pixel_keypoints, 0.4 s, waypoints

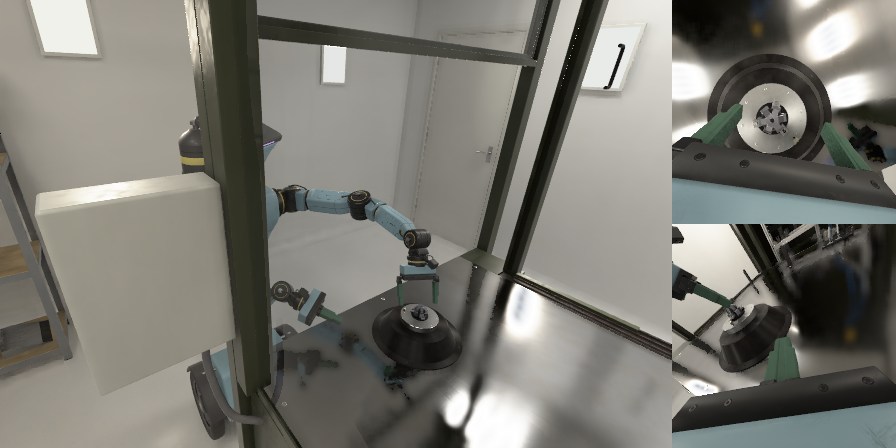R 7 315 1095, 90 41 -17, -40 59 -70, 0. L 277 259 1126, 2 100 0, -99 2 -14, 110. Camera 841, 4 -91 -42

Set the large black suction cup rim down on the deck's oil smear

R469617500 L578575514561628515597625514
